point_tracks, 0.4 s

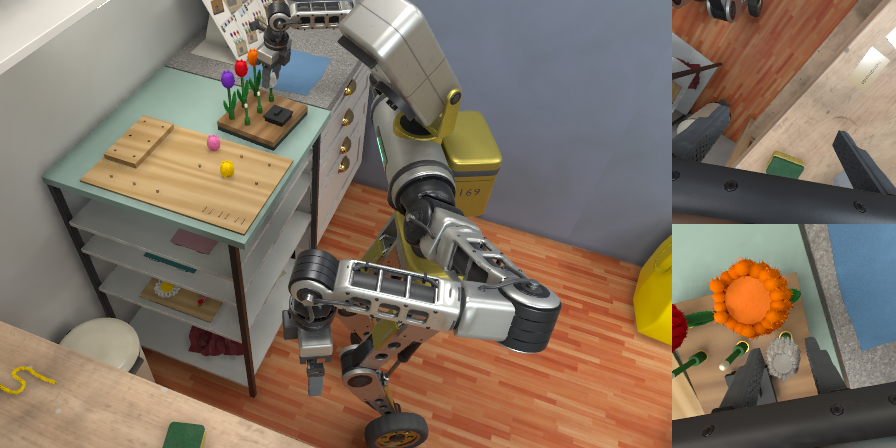R -192 -425 1660, -20 60 78, 46 -64 61, 44. L -39 213 917, -5 67 74, 11 74 -67, 110. Base. Camera 1056, 5 -67 -74
0: (274.2, 43.6, 1.567)
1: (263.7, 83.5, 1.640)
2: (275.3, 72.9, 1.680)
10: (312.2, 312.8, 0.829)
11: (314.3, 391.5, 0.874)
12: (307.6, 319.9, 0.960)
base: (0.000, 0.000, 0.000)

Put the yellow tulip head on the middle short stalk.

0: (274.3, 41.9, 1.562)
1: (263.8, 82.0, 1.636)
2: (275.4, 71.3, 1.675)
10: (312.4, 313.0, 0.828)
11: (314.4, 391.7, 0.873)
12: (307.7, 320.1, 0.960)
